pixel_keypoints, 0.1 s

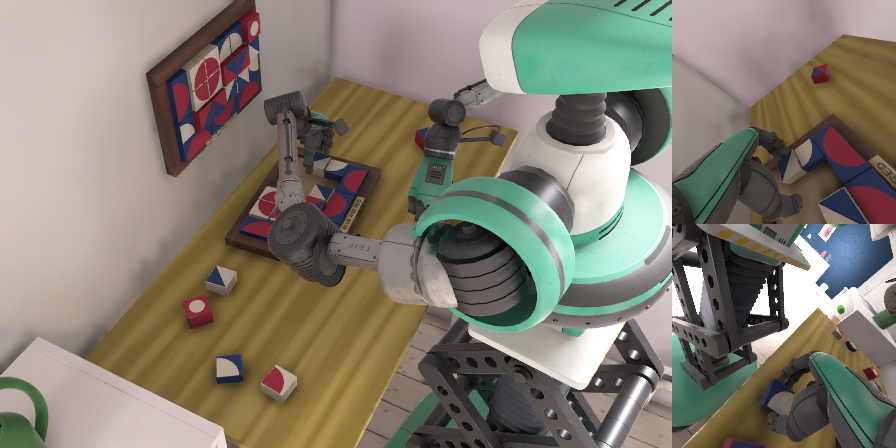R 194 2 1408, -1 70 72, -25 69 -68, 39, tips 15 19 124, 24 73 125, 6 72 126, -10 40 63, -21 39 57. L -41 -138 1498, -2 70 72, -38 66 -65, 57, tips 15 -11 124, 24 -82 126, 6 -83 126, -10 -41 63, -22 -40 57. Base. Camera 1045, 1 -70 -72

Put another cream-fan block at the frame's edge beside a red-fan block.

R594411489591470486585493493t500514498i500493499m500493498r500500498l501501498 L477353470468442470485406473t500500500i500500500m500500500r500500501l500500502 B500500500
